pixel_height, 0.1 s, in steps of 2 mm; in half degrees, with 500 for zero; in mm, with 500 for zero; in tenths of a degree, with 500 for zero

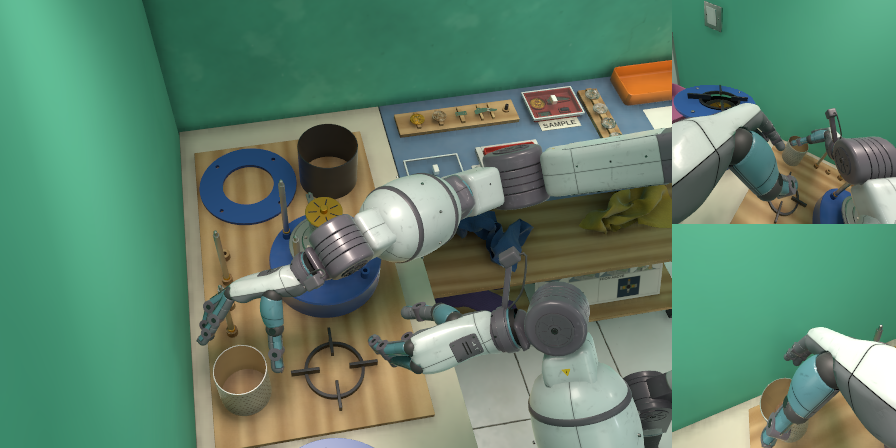R -171 1087 535, -26 75 -61, -92 1 40, 118, tips 21 -12 152, 30 126 155, 6 128 154. L 82 970 511, -53 64 55, 72 0 69, 31, tips 21 -23 153, 22 -94 155, 9 -55 93. Base. Camera 2049, -1 81 59, 100 1 0

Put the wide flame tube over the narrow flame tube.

R242352472503501499499t500501500i500502500m500500500 L394327539500500500499t500500500i500500500m500500500 B500500500
